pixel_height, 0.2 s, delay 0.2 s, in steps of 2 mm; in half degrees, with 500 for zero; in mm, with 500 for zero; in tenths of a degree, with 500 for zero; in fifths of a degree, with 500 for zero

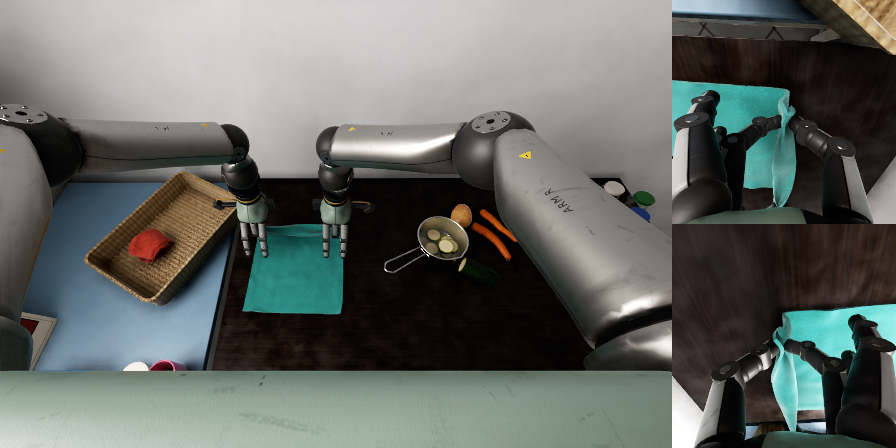R 0 710 435, 0 100 0, -3 0 -100, 2, tips 0 -13 143, 23 78 145, 0 6 143, -23 78 145. L -211 711 439, -1 100 0, 4 0 100, 2, tips 0 13 143, 23 -78 145, 0 -7 143, -23 -78 145. Base. Head 0 57. Camera 1531, 0 84 54, 100 0 0

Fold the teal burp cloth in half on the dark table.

R335230419500500500498t500519491i500500500m500475486r500500500 L258229418500500500498t500481490i500500500m500524486r500500500 B500500500
